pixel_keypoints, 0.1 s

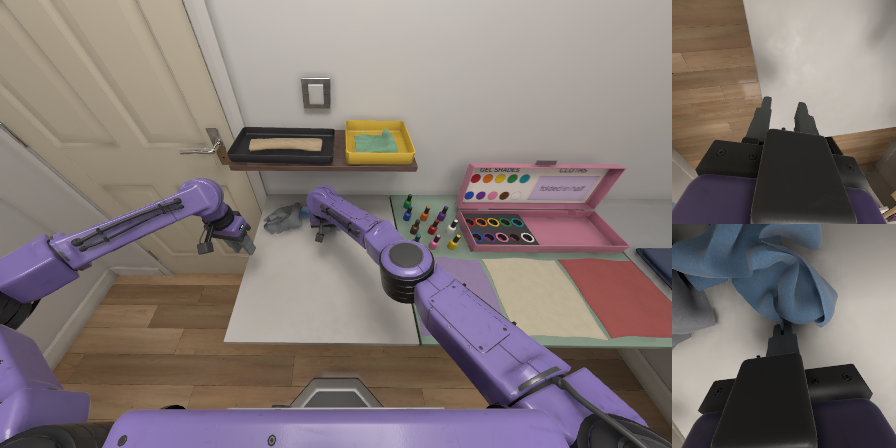R -40 21 846, 0 43 90, 100 -5 3, 2. L -268 71 657, 14 63 76, 96 11 -27, 35. Base. Head 0 50. Camera 679, 0 -64 -77

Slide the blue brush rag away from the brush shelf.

R487486493485508494493508494 L387495501 B500500500
